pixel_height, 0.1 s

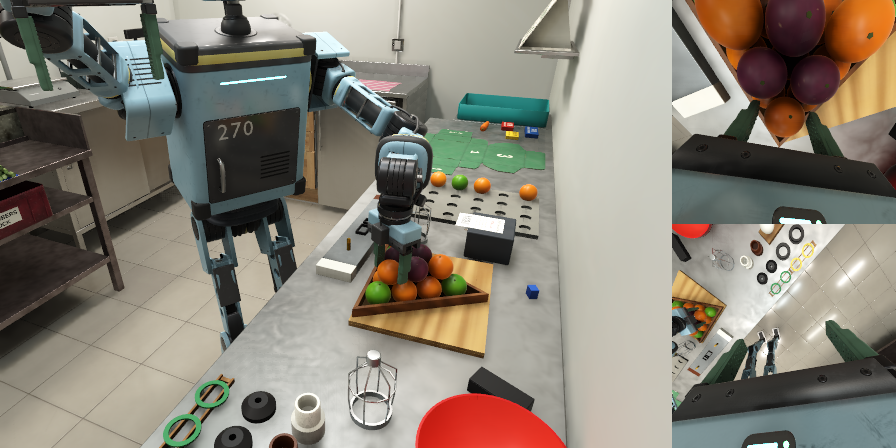R -273 91 544, 5 100 -7, -83 0 -56, 110. L 116 522 775, 0 100 0, 55 0 -84, 66. Base. Camera 608, 0 47 88, 100 0 0

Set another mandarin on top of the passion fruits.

R103073517 L391257113500500500500 B500500500
